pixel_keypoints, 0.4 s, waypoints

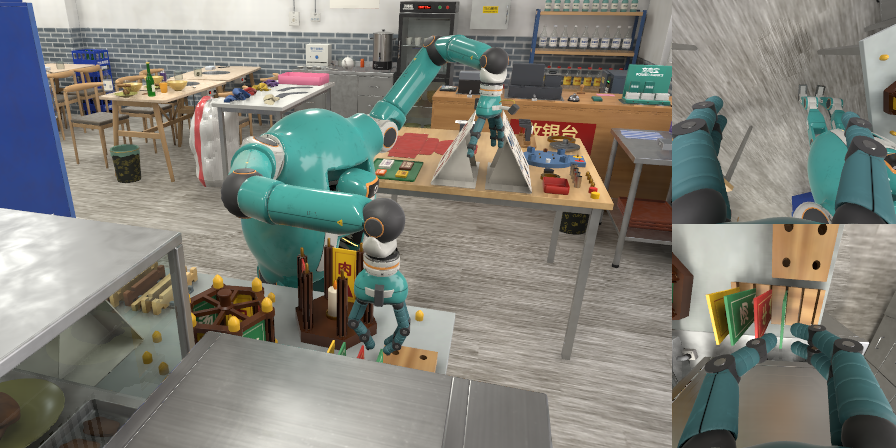R 77 209 939, 1 92 39, 99 5 -15, 14, tips 0 -16 146, 12 15 147, -12 15 146. L 421 -218 1502, 0 92 39, -70 28 -66, 126, tips 0 75 145, 12 -74 147, -12 -74 147. Base. Camera 756, 0 -92 -39

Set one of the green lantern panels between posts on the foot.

R544594504530678507552683502t500501499i500500500m500500500 L651321500 B500500500
